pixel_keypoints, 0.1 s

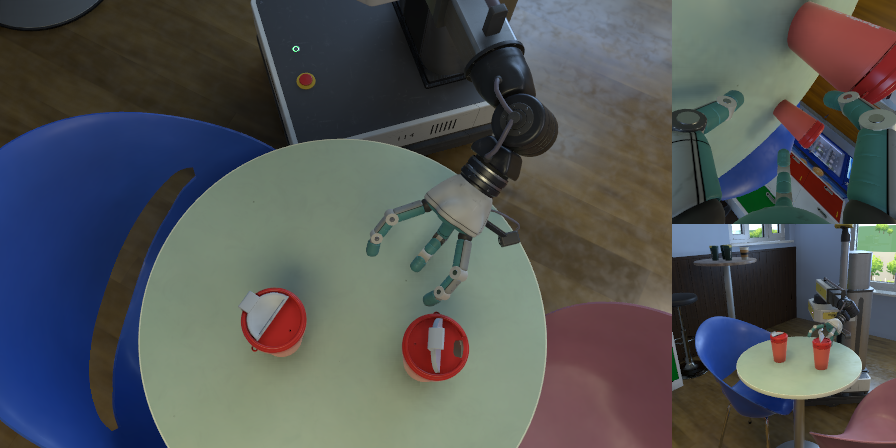R 101 63 890, -58 77 28, -35 7 -93, 99, tips 0 -58 147, 50 29 146, -50 29 146. Camera 1636, -1 -34 -94

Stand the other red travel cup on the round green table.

R579473504544563508516588505t500500500i500500500m500500500
